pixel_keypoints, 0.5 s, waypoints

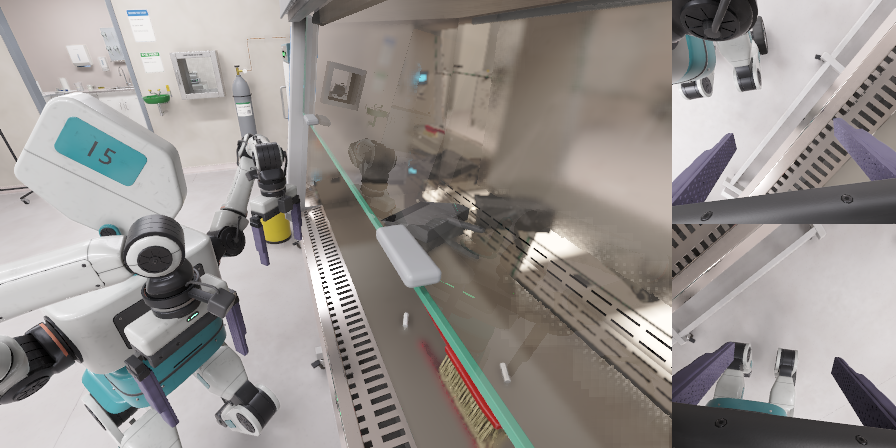R -206 250 506, 5 87 49, -53 44 -72, 128. L -148 65 866, 5 87 49, 53 -44 72, 128. Camera 629, -5 -87 -49

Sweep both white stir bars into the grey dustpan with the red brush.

R357667525 L441488514
